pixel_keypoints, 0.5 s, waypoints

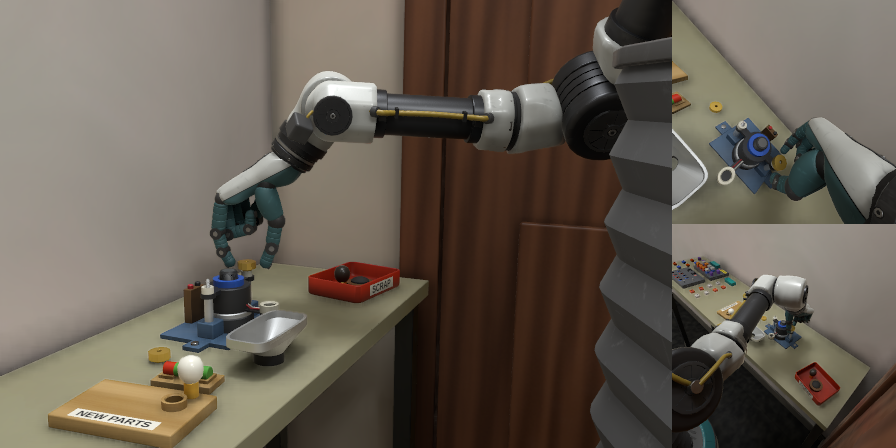R -114 43 871, -1 98 18, -99 -3 14, 19, tips 15 23 124, 15 70 125, 7 44 65, -10 42 58, -22 41 53. Base. Camera 284, 0 -98 -18

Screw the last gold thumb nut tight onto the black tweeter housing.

R389389457409536457374533458t501500500i500501500m499500508r500499506l501498505 B499500500
